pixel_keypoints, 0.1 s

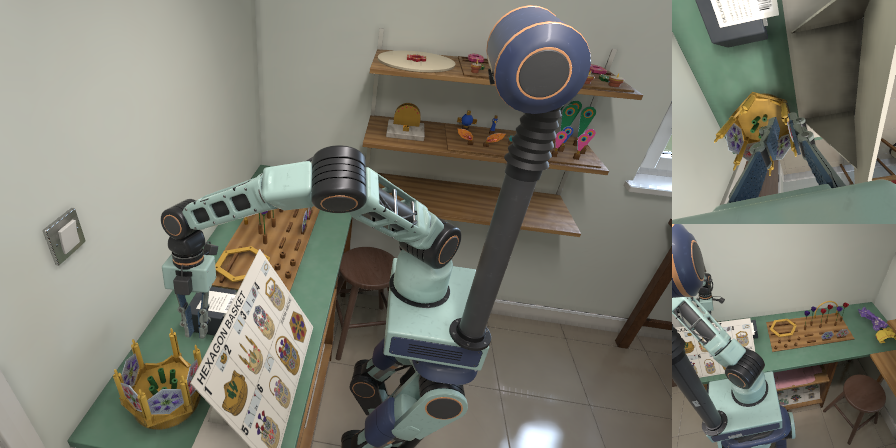R -323 239 1007, -6 89 45, 100 8 -3, 20. Base. Camera 970, 6 -83 -55

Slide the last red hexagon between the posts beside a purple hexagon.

R364566553362625555378627554 B500500500
